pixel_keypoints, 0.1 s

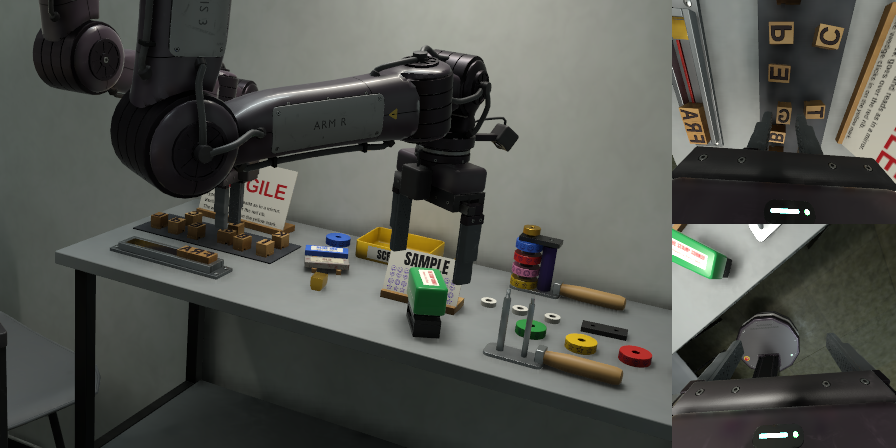R 111 39 1096, -9 95 30, 55 30 -78, 110. L -185 -9 1579, -9 95 30, 46 -23 86, 31. Base. Camera 1329, 9 -95 -30

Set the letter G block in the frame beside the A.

R604401500559522500627575500 L396402502400498502384508502 B500500500
